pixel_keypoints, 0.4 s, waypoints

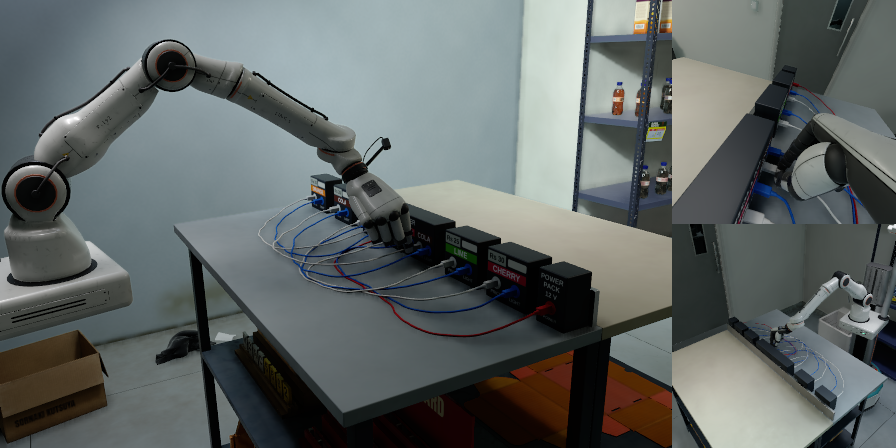R 161 52 1397, 37 83 42, 37 29 -89, 0, tips 19 58 176, 23 78 180, 9 64 89, -14 60 80, -31 59 72. Base. Camera 492, -4 -96 -28

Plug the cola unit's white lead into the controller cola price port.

R554465502569527503573531503t504519493i504475490m500500500r499501499l501500500 B500500500
